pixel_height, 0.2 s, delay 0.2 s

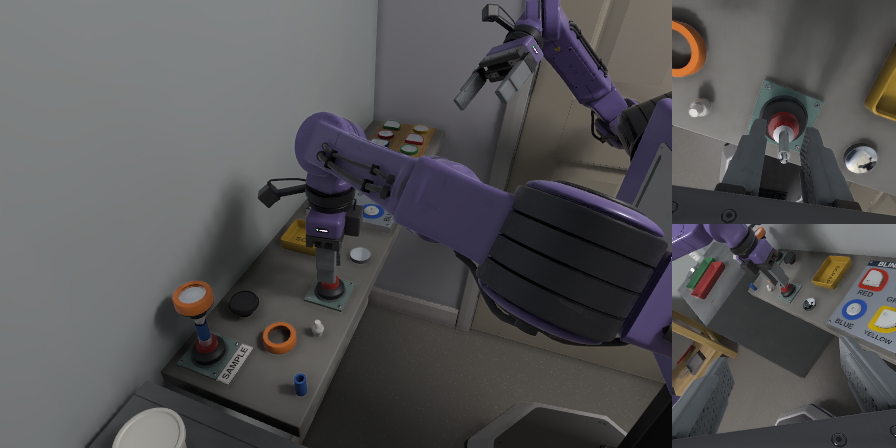R 261 283 769, -62 49 -61, -44 43 79, 94. L -17 459 510, -3 100 1, 21 0 98, 32. Base. Camera 518, -1 59 80, 100 1 0

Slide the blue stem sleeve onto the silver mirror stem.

R481096235 L318258127505504520500 B500500500
